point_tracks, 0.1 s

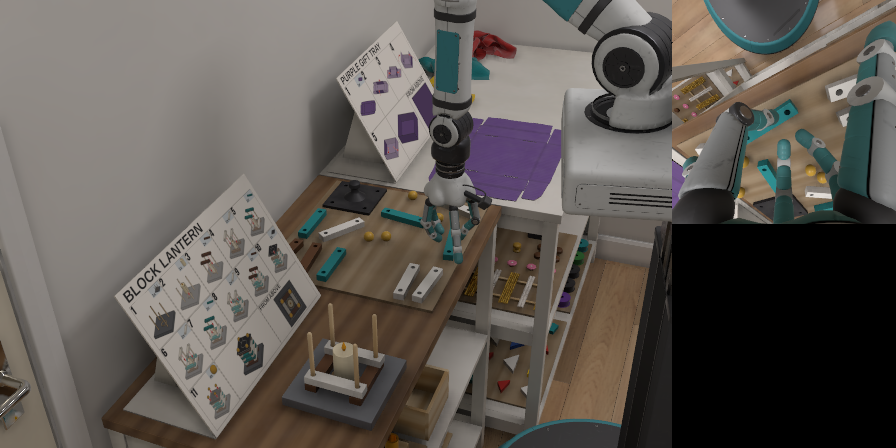R 240 19 1828, 5 84 54, -97 -9 24, 31, tips 0 -23 146, 111 -36 131, 13 19 147, -14 19 147, -113 -37 129. Base. Camera 1074, -5 -84 -54
0: (448.8, 183.3, 1.764)
1: (459.5, 233.2, 1.822)
2: (435.8, 230.9, 1.834)
3: (0.000, -0.023, 0.146)
4: (0.111, -0.036, 0.131)
5: (0.013, 0.019, 0.147)
6: (-0.014, 0.019, 0.147)
7: (-0.113, -0.037, 0.129)
base: (0.000, 0.000, 0.000)

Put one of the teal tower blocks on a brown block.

0: (448.4, 193.5, 1.776)
1: (458.0, 242.7, 1.835)
2: (436.6, 240.6, 1.846)
3: (0.000, -0.021, 0.146)
4: (0.113, -0.037, 0.129)
5: (0.011, 0.016, 0.147)
6: (-0.011, 0.015, 0.146)
